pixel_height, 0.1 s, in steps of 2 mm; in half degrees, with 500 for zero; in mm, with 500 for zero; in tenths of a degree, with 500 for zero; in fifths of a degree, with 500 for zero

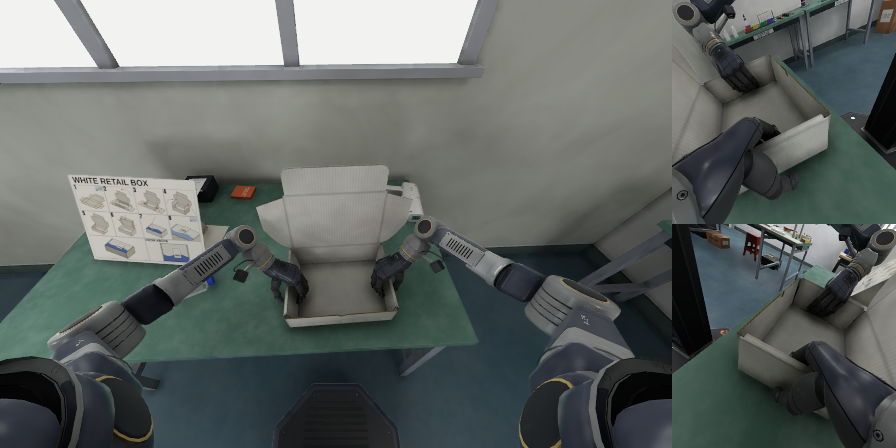R 162 666 317, 4 96 -28, -99 0 -14, 11, tips 17 36 124, 21 62 125, 5 61 124, -13 60 121, -29 62 109. L -140 661 291, 0 94 -33, -100 -1 -2, 37, tips 15 -22 124, 21 -74 125, 4 -74 125, -13 -74 121, -28 -74 109. Base. Head 0 48. Camera 1452, 0 74 67, 100 0 0

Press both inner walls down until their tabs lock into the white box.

R389295381487506499499t500500500i500500500m500499500r500500500l501500500 L287300389492496499497t500500500i500503500m500503500r500502500l501500500 B500500500
